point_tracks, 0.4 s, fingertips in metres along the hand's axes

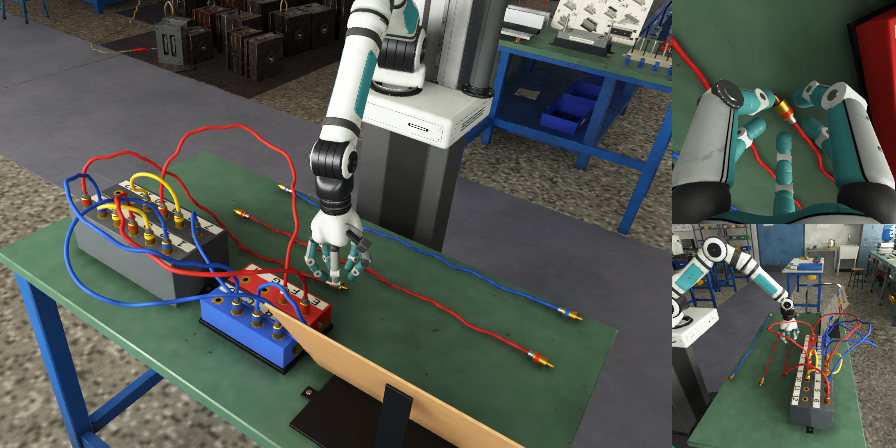R 6 97 1171, 4 85 52, -91 -18 36, 41, tips 0 -29 146, 27 -9 147, 17 23 147, -17 23 147, -28 -9 147. Base. Camera 798, 6 -82 -57
0: (335.5, 220.3, 1.108)
1: (351.7, 273.9, 1.160)
2: (324.1, 267.6, 1.182)
3 thumb: (0.000, -0.029, 0.146)
4 index: (0.027, -0.009, 0.147)
5 middle: (0.017, 0.023, 0.147)
6 ring: (-0.017, 0.023, 0.147)
7 little: (-0.028, -0.009, 0.147)
base: (0.000, 0.000, 0.000)

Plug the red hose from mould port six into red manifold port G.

0: (334.5, 220.2, 1.109)
1: (350.8, 273.7, 1.160)
2: (323.2, 267.5, 1.182)
3 thumb: (0.000, -0.028, 0.146)
5 middle: (0.017, 0.024, 0.147)
